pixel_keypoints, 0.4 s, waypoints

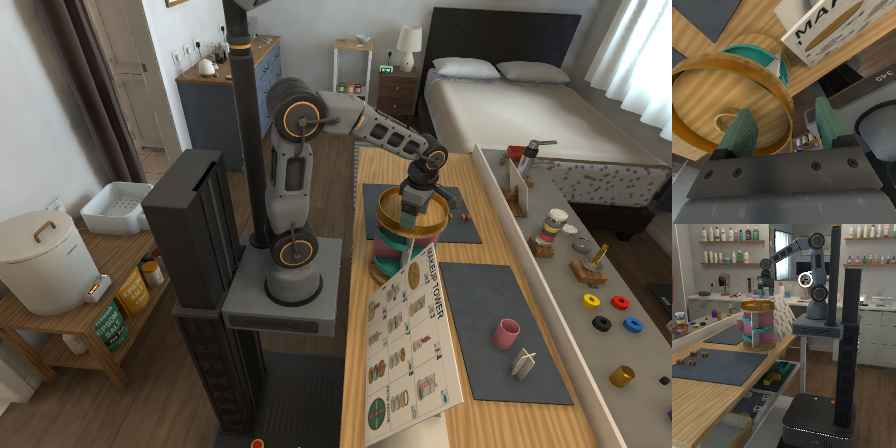R 209 -22 953, -3 77 64, -55 52 -65, 72. Base. Camera 900, 3 -77 -64

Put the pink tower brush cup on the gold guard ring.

R640475462632516467621546463 B500500500
